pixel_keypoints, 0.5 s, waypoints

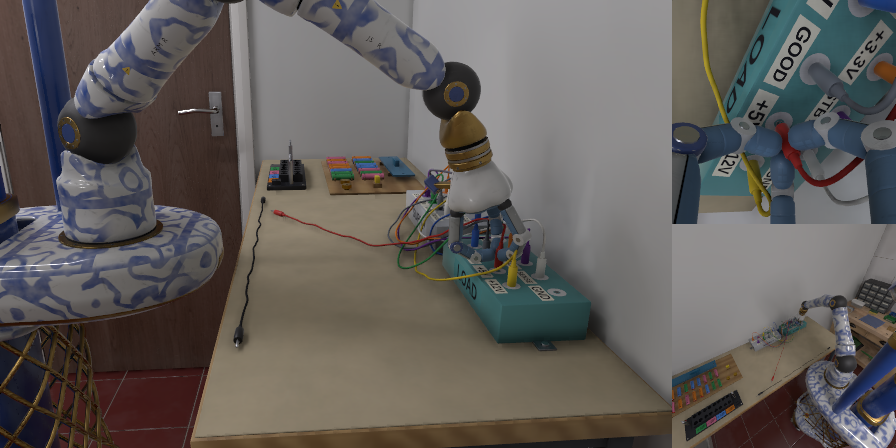R 235 49 778, 34 89 31, 94 -35 -2, 9, tips 0 -11 130, 13 5 133, -12 5 132. Base. Camera 1215, 0 -95 -31

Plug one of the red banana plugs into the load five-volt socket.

R640418494651538494673526493t500502503i500502499m499502501 B500500500
